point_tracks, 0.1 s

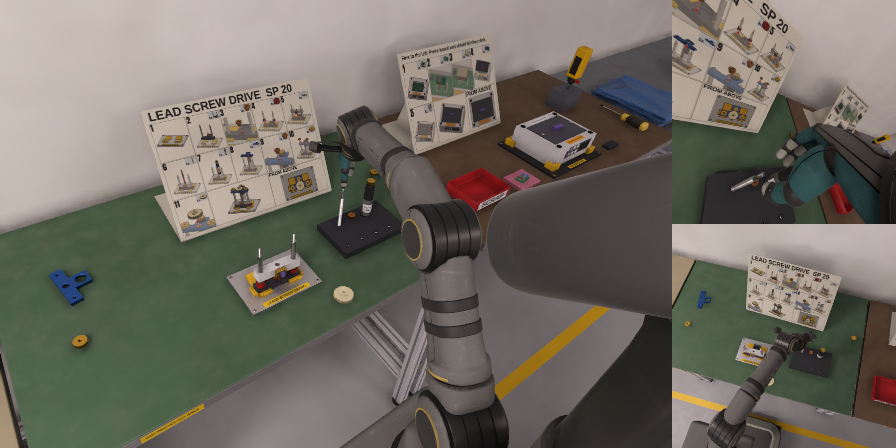R 21 -106 1059, -11 75 65, 14 -64 76, 33, tips 13 17 104, 18 62 105, 4 62 106. Base. Camera 788, 9 -74 -66
0: (351.7, 129.3, 0.980)
1: (342.9, 182.8, 1.039)
2: (345.8, 169.6, 1.079)
3: (0.013, 0.017, 0.104)
4: (0.018, 0.062, 0.105)
5: (0.004, 0.062, 0.106)
base: (0.000, 0.000, 0.000)

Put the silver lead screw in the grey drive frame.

0: (349.8, 130.5, 0.984)
1: (342.4, 183.7, 1.044)
2: (345.5, 170.4, 1.083)
5: (0.004, 0.061, 0.106)
